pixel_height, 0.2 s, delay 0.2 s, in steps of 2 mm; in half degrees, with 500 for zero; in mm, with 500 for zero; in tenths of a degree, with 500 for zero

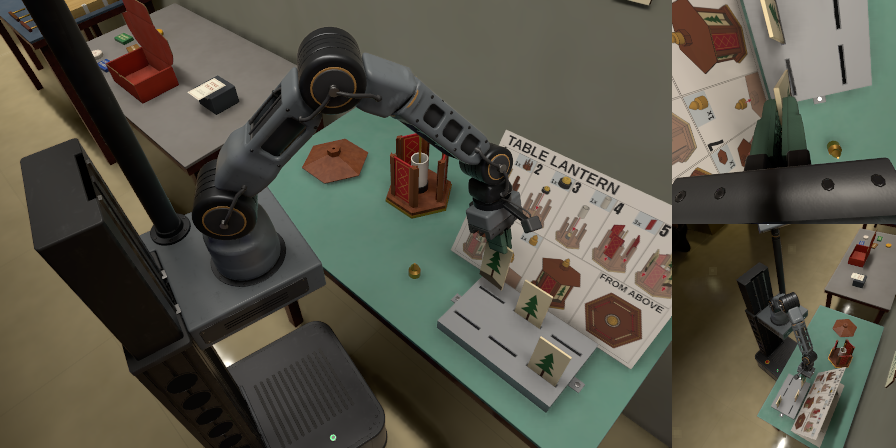R 246 777 610, 21 94 -27, -78 0 -63, 3. Base. Camera 1754, -8 74 66, 99 11 0

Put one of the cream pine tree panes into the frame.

R481196517502527501497 B500500500
